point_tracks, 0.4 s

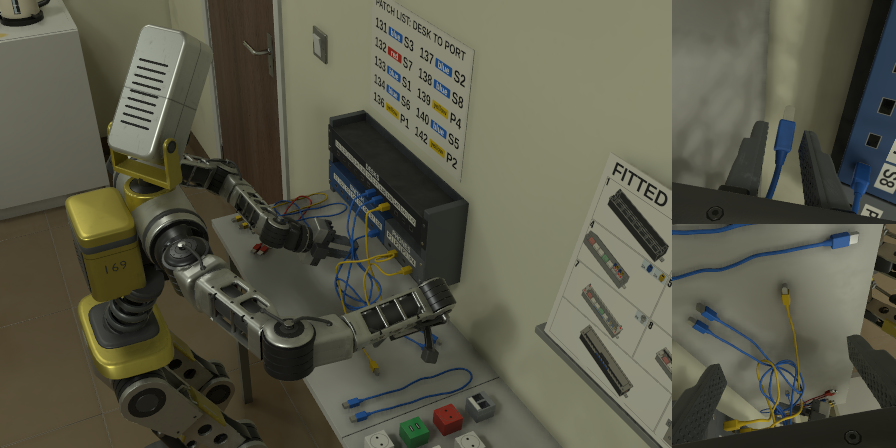R 130 221 1533, -22 42 88, -90 25 -35, 100. L 34 63 1893, 86 20 47, 43 -77 -47, 27. Base. Camera 1245, 0 -82 -57
0: (418.0, 313.2, 1.428)
1: (424.8, 323.3, 1.554)
2: (372.9, 341.0, 1.512)
10: (306.4, 239.2, 1.836)
11: (352.8, 241.1, 1.882)
12: (344.5, 255.2, 1.904)
base: (0.000, 0.000, 0.000)

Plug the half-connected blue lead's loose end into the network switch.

10: (308.3, 240.1, 1.836)
11: (354.6, 242.0, 1.881)
12: (346.3, 256.1, 1.903)
